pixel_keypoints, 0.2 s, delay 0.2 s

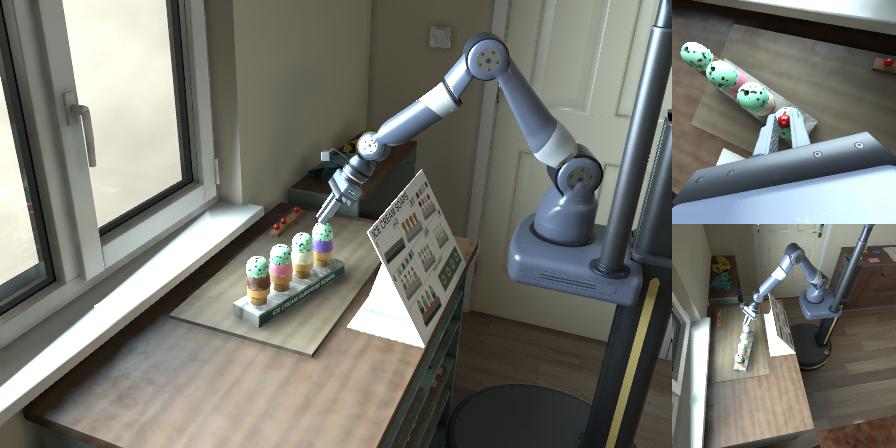R -33 -18 1666, -58 78 25, -21 -43 88, 18. Base. Camera 900, 2 -90 -44

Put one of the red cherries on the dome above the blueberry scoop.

R513433500489495496485482504
